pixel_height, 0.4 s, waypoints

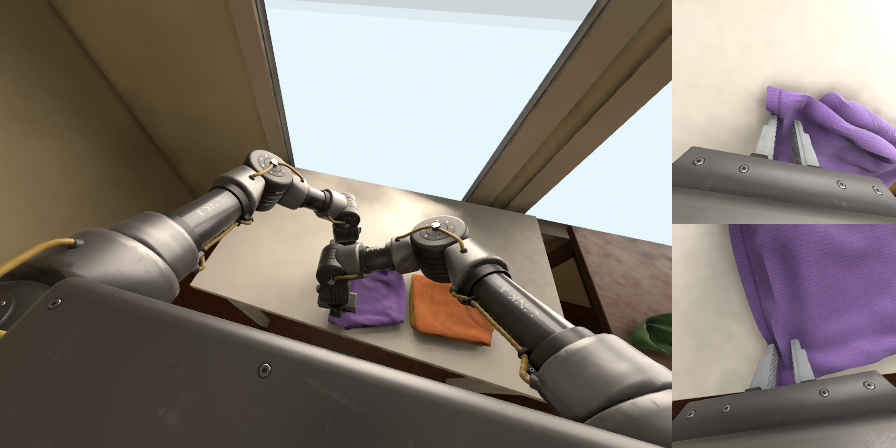R 12 766 207, 7 100 4, 98 -6 -17, 20. L 38 767 366, 5 100 -6, 98 -6 -17, 21. Base. Head 14 54. Camera 783, 0 81 58, 100 0 0

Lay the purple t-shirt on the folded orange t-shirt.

R339307014500500501503 L345263014499500500499 B499500500
